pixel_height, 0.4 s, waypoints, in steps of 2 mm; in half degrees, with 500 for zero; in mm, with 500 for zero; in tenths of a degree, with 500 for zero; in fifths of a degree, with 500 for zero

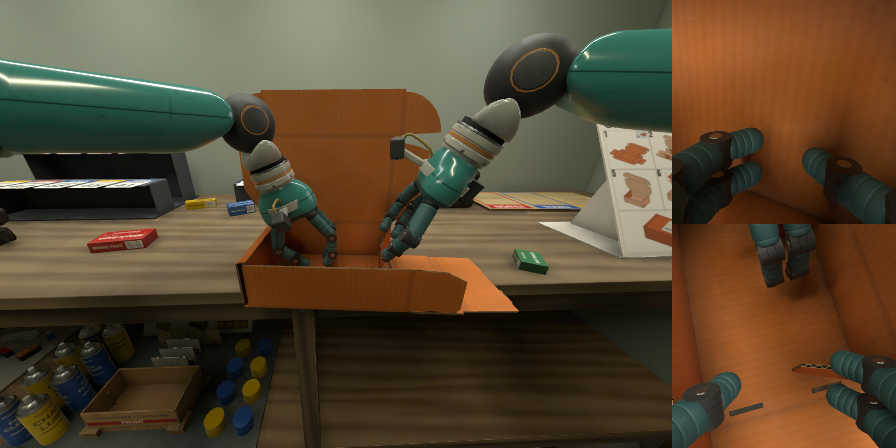R 87 155 315, -45 87 22, 25 -11 96, 54, tips 0 -36 146, 12 37 147, -12 34 147. L -39 211 349, 34 94 11, -94 34 -1, 24, tips 0 20 145, 12 -21 147, -12 -21 147. Base. Head -2 23. Camera 1056, 0 38 92, 100 0 0

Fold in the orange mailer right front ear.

R423224471518474507499t500500499i500498500m500500500 L314264415500500499517t500516504i500500500m500500500 B500500500
